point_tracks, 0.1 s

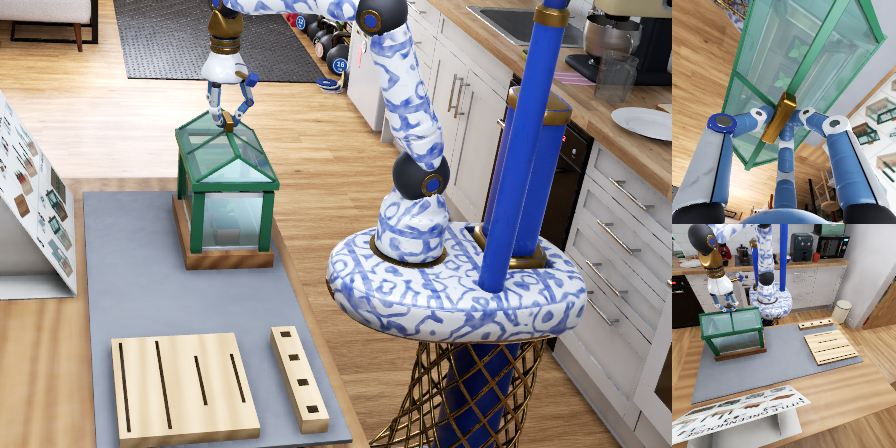R -231 -212 1908, -8 88 47, -97 4 -23, 9, tips 0 -21 147, 10 5 143, -3 5 145. Base. Camera 1873, 12 -88 -46
0: (223.7, 63.1, 1.851)
1: (229.6, 119.2, 1.911)
2: (215.2, 119.3, 1.905)
3: (0.000, -0.021, 0.147)
4: (0.010, 0.005, 0.143)
5: (-0.003, 0.005, 0.145)
base: (0.000, 0.000, 0.000)

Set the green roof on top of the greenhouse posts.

0: (222.8, 66.1, 1.854)
1: (227.1, 122.0, 1.913)
2: (217.4, 122.2, 1.909)
3: (0.000, -0.002, 0.137)
4: (0.006, -0.001, 0.140)
5: (0.004, -0.013, 0.135)
